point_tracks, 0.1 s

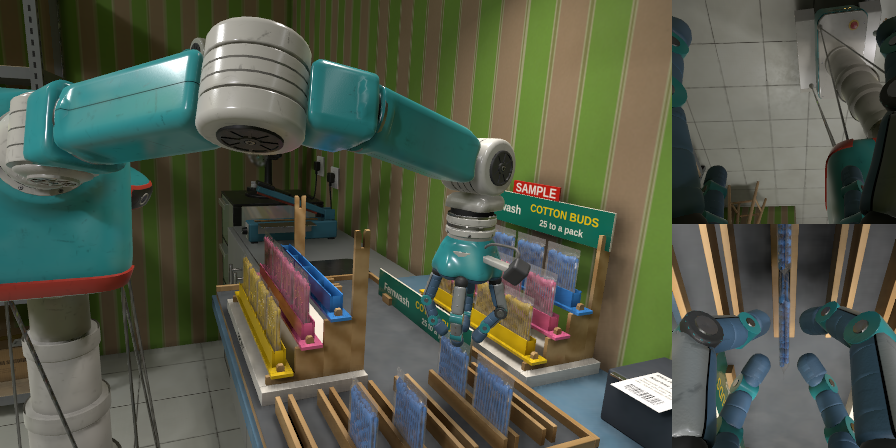R 163 138 599, -3 98 21, -91 -11 40, 30, tips 0 -21 124, 22 0 124, 0 22 123, -23 0 123. L -320 -208 1166, -3 98 20, 90 12 -42, 126, tips 0 73 123, 73 0 123, 0 -73 123, -73 0 123. Base. Camera 372, 3 -98 -21
0: (468.2, 239.6, 0.574)
1: (479.5, 332.6, 0.589)
2: (440.7, 324.8, 0.609)
3: (0.000, -0.021, 0.124)
4: (0.022, 0.000, 0.124)
5: (0.000, 0.022, 0.123)
6: (-0.023, 0.000, 0.123)
10: (208.4, 92.5, 1.142)
11: (232.5, 142.5, 1.135)
12: (187.7, 140.1, 1.197)
13: (0.000, 0.073, 0.123)
14: (0.073, 0.000, 0.123)
15: (0.000, -0.073, 0.123)
16: (-0.073, 0.000, 0.123)
base: (0.000, 0.000, 0.000)

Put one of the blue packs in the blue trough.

0: (466.4, 249.7, 0.580)
1: (473.1, 340.9, 0.596)
2: (442.2, 334.1, 0.612)
3: (0.000, -0.015, 0.124)
4: (0.016, 0.000, 0.123)
5: (0.000, 0.017, 0.123)
6: (-0.018, 0.000, 0.123)
10: (208.5, 92.5, 1.142)
11: (232.6, 142.6, 1.135)
12: (187.7, 140.1, 1.197)
